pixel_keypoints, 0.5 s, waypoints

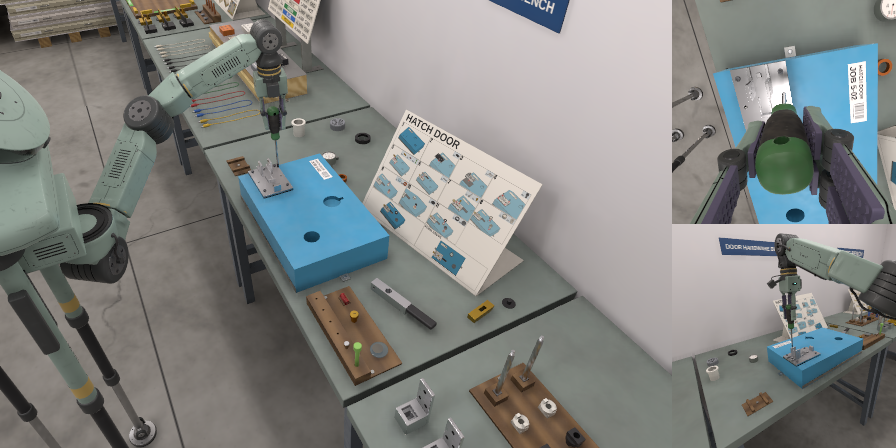R -177 -293 1472, 0 75 67, 96 -19 21, 31. Base. Camera 1042, 0 -74 -67

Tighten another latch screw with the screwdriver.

R430281513432341512436336514 B500500500
